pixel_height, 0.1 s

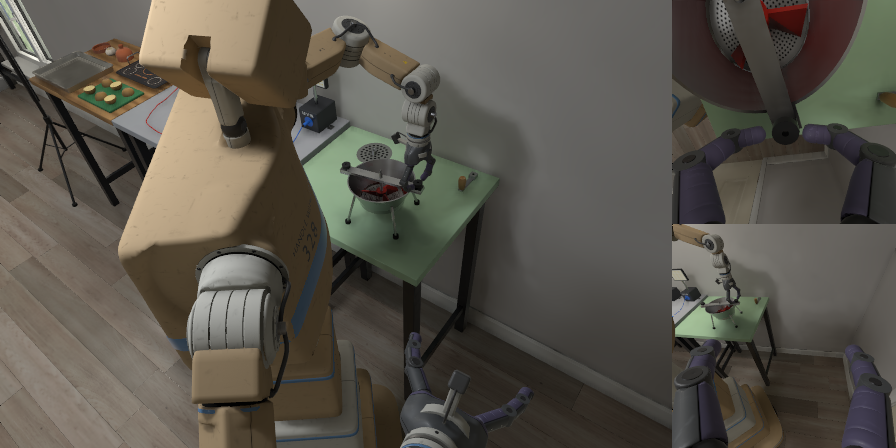R 107 581 308, 42 41 81, 86 12 -50, 126, tips 0 -74 146, 0 74 147. L 134 895 1031, 0 100 -1, 70 0 72, 34, tips 0 25 130, 0 -25 130. Base. Camera 1046, -7 70 71, 99 10 0

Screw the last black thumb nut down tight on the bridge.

R467367465500500500500 L417184151500445501500t500500500i500500500 B500500500
